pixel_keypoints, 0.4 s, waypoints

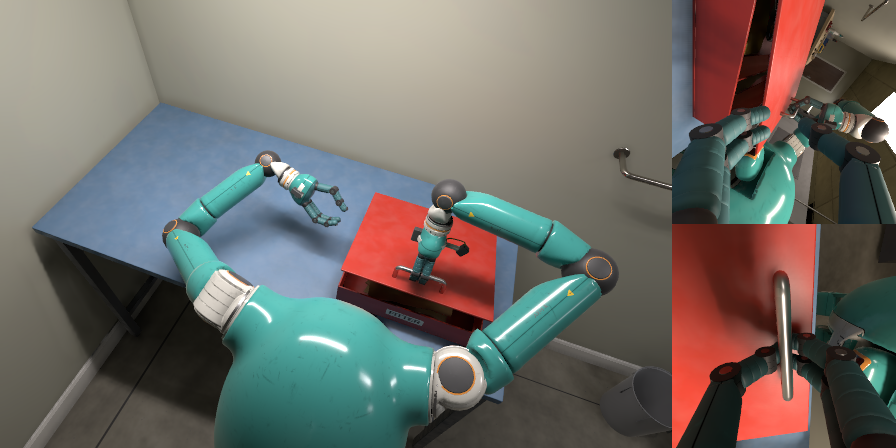R 200 128 1015, -16 80 58, -30 52 -80, 0, tips 0 -4 143, 12 2 144, -12 2 144. L 5 -28 1117, 81 58 -7, 46 -71 -53, 29, tips 0 24 145, 12 -22 146, -12 -22 146. Base. Camera 1053, 7 -60 -79

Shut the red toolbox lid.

R591536518577587517576595517t500516490i500490495m500488494 L465445500506471498496494502t500501500i500500500m500500500 B500500500
